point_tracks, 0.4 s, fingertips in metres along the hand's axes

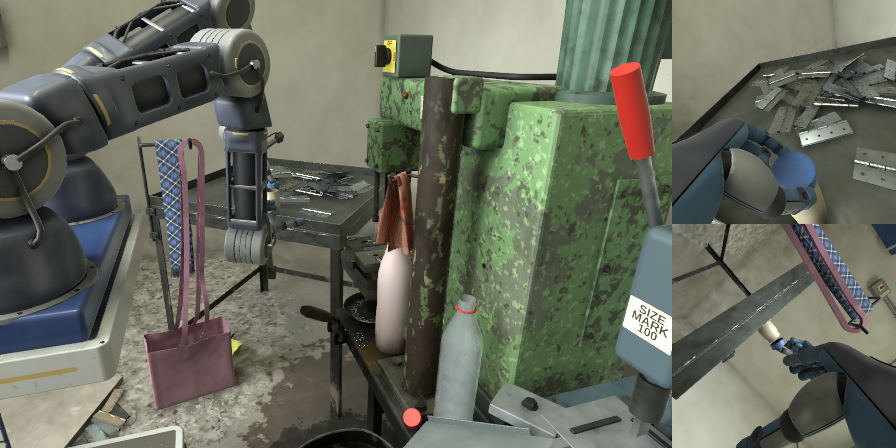R -115 -17 1046, 68 -22 70, -73 -25 64, 81, tips 13 -11 103, 18 89 104, 4 90 105, -10 90 102. L -182 -120 1280, 44 76 48, 37 33 -87, 25, tips 13 -14 104, 13 -64 105, 5 -38 53, -9 -35 47. Camera 1066, 1 -94 -35
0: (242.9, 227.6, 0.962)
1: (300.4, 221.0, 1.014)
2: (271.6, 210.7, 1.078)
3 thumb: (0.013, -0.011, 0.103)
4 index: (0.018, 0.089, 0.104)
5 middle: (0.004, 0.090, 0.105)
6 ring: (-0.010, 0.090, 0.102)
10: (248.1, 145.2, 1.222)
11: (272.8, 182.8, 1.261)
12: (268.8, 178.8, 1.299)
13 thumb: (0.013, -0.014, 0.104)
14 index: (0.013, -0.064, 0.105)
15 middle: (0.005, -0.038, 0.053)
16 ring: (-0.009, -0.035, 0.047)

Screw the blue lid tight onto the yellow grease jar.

0: (242.9, 227.6, 0.962)
1: (300.4, 221.0, 1.013)
2: (271.6, 210.7, 1.077)
6 ring: (-0.010, 0.090, 0.103)
10: (249.2, 146.4, 1.221)
11: (272.8, 183.4, 1.266)
12: (270.2, 180.8, 1.291)
13 thumb: (0.015, -0.040, 0.097)
14 index: (0.016, -0.038, 0.097)
15 middle: (0.005, -0.038, 0.052)
